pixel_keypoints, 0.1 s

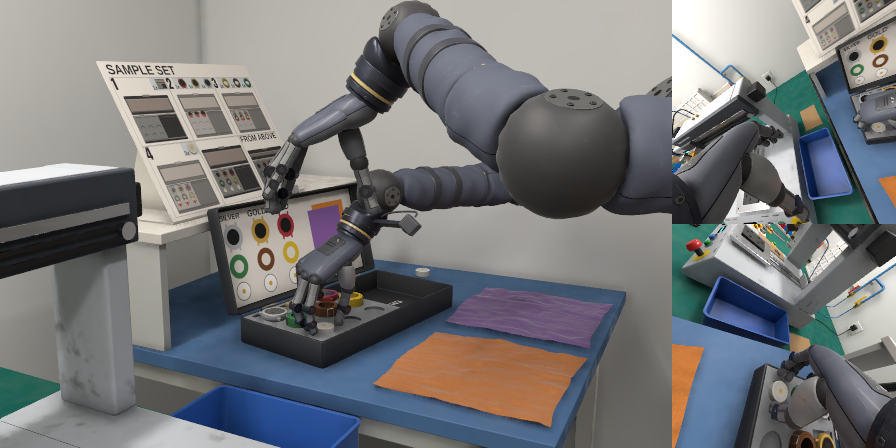R -17 152 1106, -5 96 27, -82 12 -56, 38, tips 15 21 124, 24 73 126, 6 73 125, -10 40 66, -21 39 59. L -13 -25 854, 1 98 20, 97 4 -22, 96, tips 15 12 123, 21 -106 124, 4 -106 125, -13 -107 122, -28 -104 102. Base. Camera 432, 0 -98 -20

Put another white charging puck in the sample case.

R493525498505628499472639497t500500500i500500500m500500500r500500500l500500499 L487319500 B500500500
